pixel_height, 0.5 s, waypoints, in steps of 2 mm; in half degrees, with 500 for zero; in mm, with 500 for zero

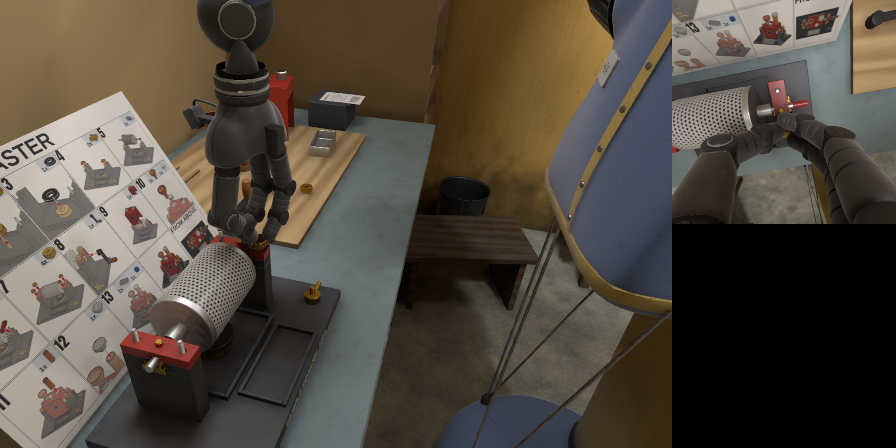R -100 344 511, -1 100 1, 50 0 87, 0, tips 0 -10 173, 15 0 174, -15 15 177. Camera 1293, 1 55 84, 100 -3 0

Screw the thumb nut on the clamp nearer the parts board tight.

R254231474499615500500t500521488i500487493m500476489
